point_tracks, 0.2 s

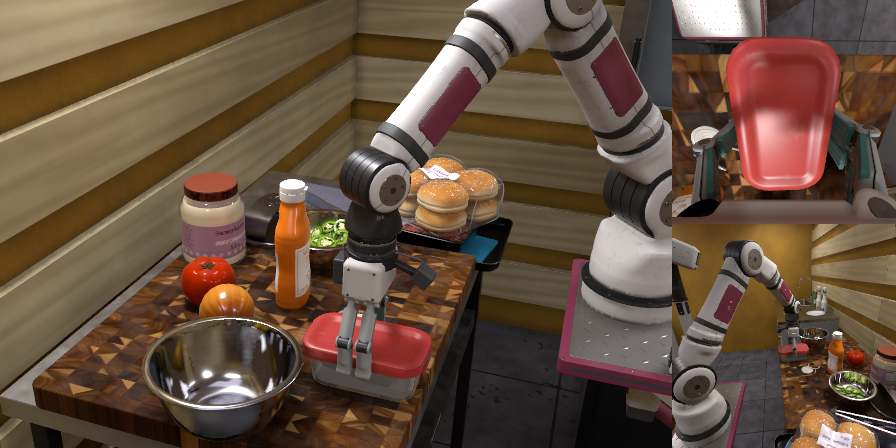R 42 170 1046, -3 91 41, -34 38 -86, 96. Camera 691, 2 -90 -43
0: (369.4, 269.7, 0.997)
1: (377.6, 326.2, 1.097)
2: (352.0, 370.3, 0.996)

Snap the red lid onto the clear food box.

0: (369.0, 273.8, 0.998)
1: (376.7, 330.8, 1.094)
2: (353.7, 371.7, 1.004)
